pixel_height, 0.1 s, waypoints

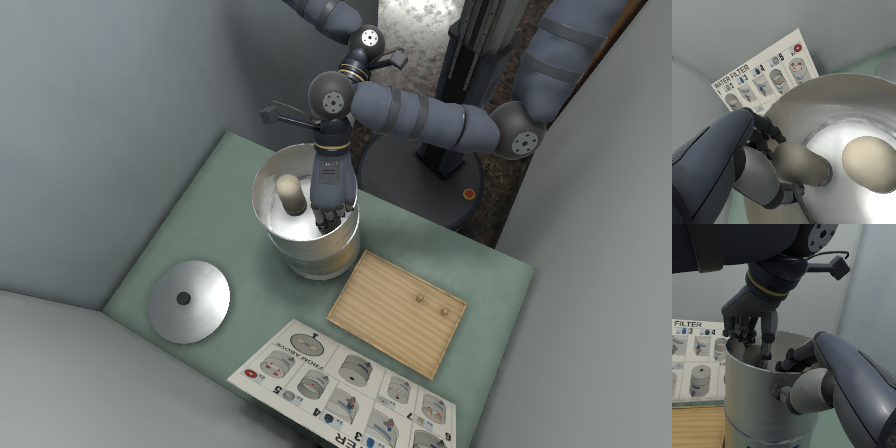R -41 693 400, 1 70 -72, -73 -49 -49, 0, tips 16 40 124, 24 55 125, 6 52 126, -10 43 56, -22 42 51. L -61 702 291, 0 100 -1, 8 1 100, 35, tips 15 -12 124, 15 -81 125, 6 -43 74, -10 -40 66, -21 -39 60. Base. Camera 995, -6 94 34, 100 6 0

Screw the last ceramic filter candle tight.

R335154302500500500500t504520492i497490496m499488493r500500500l501499501 L326206293500500500493t500495500i500505500m500500500l500500500 B500500500
